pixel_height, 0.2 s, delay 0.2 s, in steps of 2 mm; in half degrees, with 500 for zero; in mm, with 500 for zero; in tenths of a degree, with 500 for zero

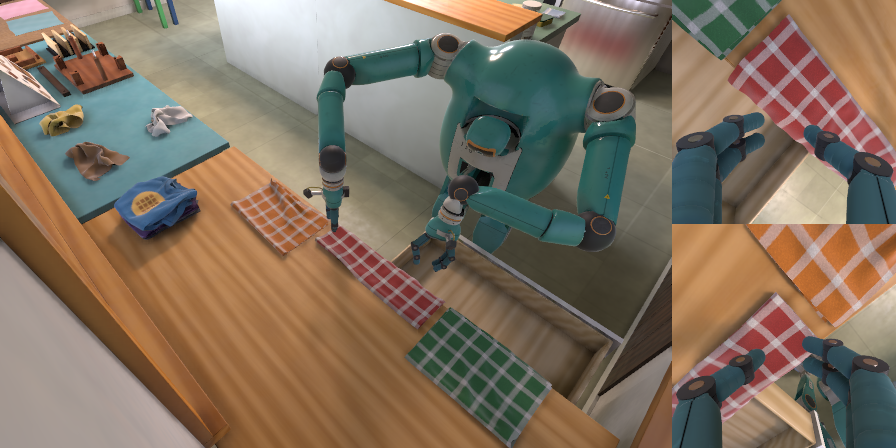R -11 897 819, 0 100 -2, -8 2 100, 37, tips 0 -27 146, 12 26 147, -12 27 147. L 248 893 660, -26 94 -24, -97 -24 9, 38, tips 0 28 146, 12 -27 146, -12 -27 146. Base. Camera 1761, 0 74 67, 100 0 0

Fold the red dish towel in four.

R331221432501474501501i500500500m500500500 L423254435489528503501t500500500i500499500m500500500 B500500500
